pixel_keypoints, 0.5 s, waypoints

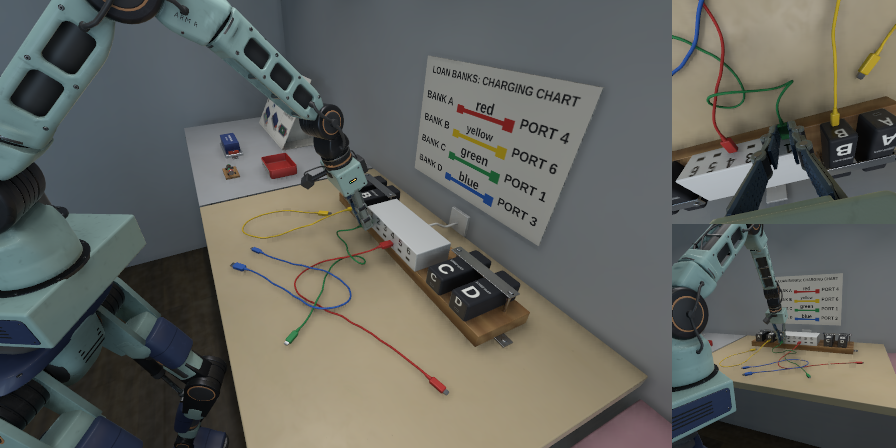R 69 -11 820, 35 68 64, -41 -51 76, 16. Base. Camera 1368, -3 -83 -56

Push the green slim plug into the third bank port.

R508433485529495480519480495 B500500500
